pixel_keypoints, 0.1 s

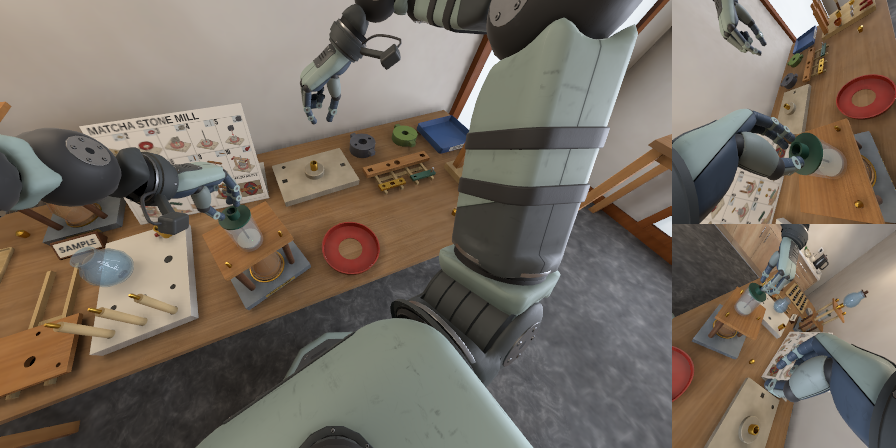R -30 -217 456, -1 53 85, -96 22 -15, 10, tips 13 23 105, 13 55 105, 5 36 62, -8 34 55. L -197 -31 403, 3 54 84, -38 79 -49, 21, tips 12 -21 105, 20 -55 106, 5 -54 105, -9 -36 47. Base. Head -32 57. Camera 629, 0 -54 -84

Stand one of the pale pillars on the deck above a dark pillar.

R481234500491338499479342501t501500500i500499500m500500500r500500499 L329386435365490439386453463t500507500i500491500m500490500r500503505 B500500500 E501500
